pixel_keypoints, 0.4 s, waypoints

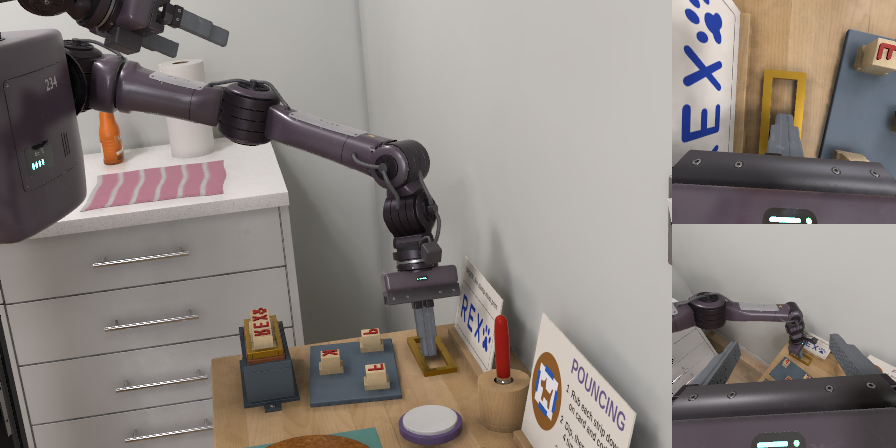R -187 -237 1267, 73 23 64, 65 1 -76, 110. L 141 188 1477, 13 99 -4, -99 13 -10, 0. Base. Camera 658, -10 -95 -31

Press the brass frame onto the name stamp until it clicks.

R276177500331237500385218500 L574563499579681499591678499 B500499500
